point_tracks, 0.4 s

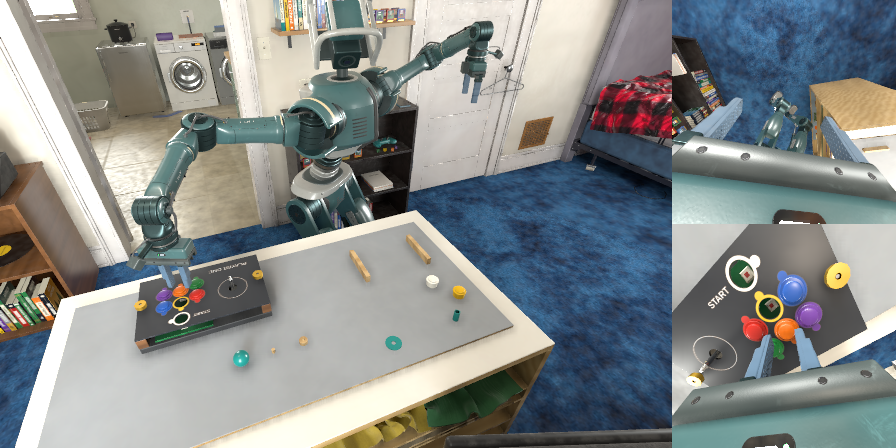R -384 141 882, 3 82 58, -100 -1 6, 31. L 494 -478 1334, 2 81 58, -2 58 -81, 110. Base. Camera 1573, -2 -81 -58
0: (163.4, 242.3, 0.813)
1: (188.3, 281.0, 0.881)
2: (168.1, 280.5, 0.884)
10: (475.2, 58.8, 1.264)
11: (473.8, 99.1, 1.281)
12: (463.9, 88.8, 1.387)
base: (0.000, 0.000, 0.000)

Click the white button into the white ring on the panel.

0: (203.6, 224.8, 0.796)
1: (226.4, 265.7, 0.864)
2: (204.5, 265.3, 0.867)
10: (475.3, 58.9, 1.264)
11: (473.8, 99.1, 1.281)
12: (463.9, 88.9, 1.387)
